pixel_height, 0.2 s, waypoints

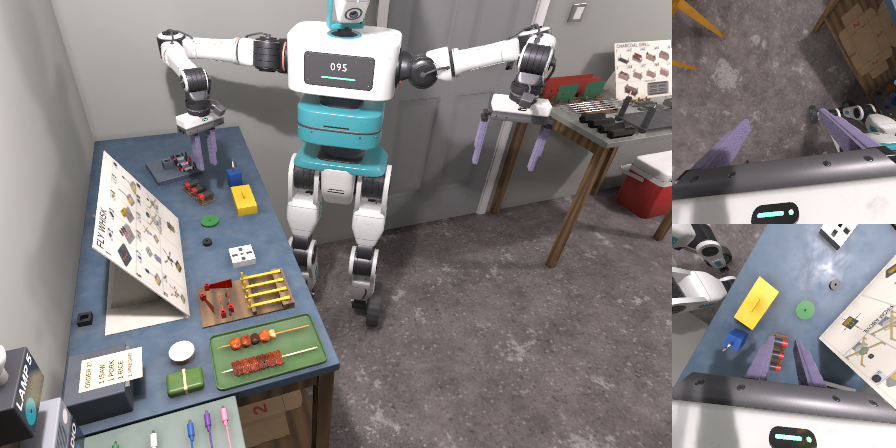R -365 703 1209, 0 100 0, -66 0 -75, 36. L 456 548 1011, 0 100 0, -98 0 17, 128. Base. Camera 871, 3 60 80, 100 -5 0

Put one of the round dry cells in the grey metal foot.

R206162169500500500500 L502160324500500500500 B501500442
